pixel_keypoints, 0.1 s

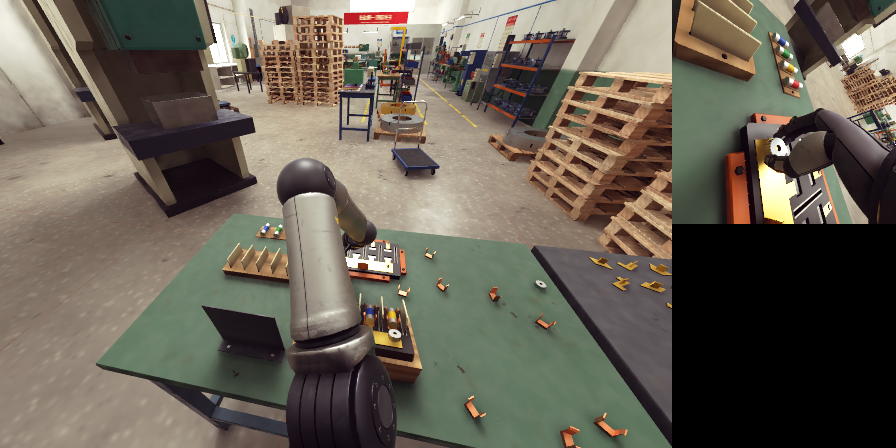R 12 114 773, -1 78 62, -54 -53 66, 21, tips 13 23 104, 20 56 106, 5 56 106, -8 34 49. Base. Head -80 38. Camera 1456, 0 -79 -62

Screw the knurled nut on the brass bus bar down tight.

R503508500503552503502544495t501515496i499493499m500493498r500501499
